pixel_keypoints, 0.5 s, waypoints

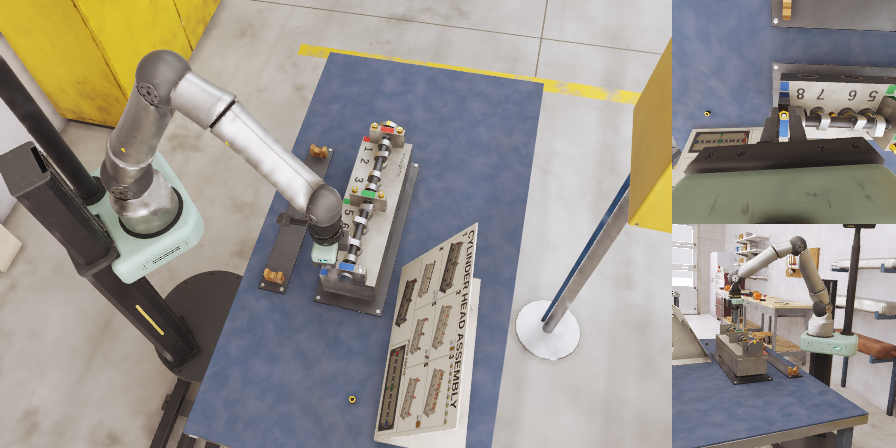R -10 79 1311, 7 51 86, 15 -86 49, 12. Base. Camera 1347, -7 -50 -86

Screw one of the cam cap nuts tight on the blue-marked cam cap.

R491513500490555505500551494 B500500500
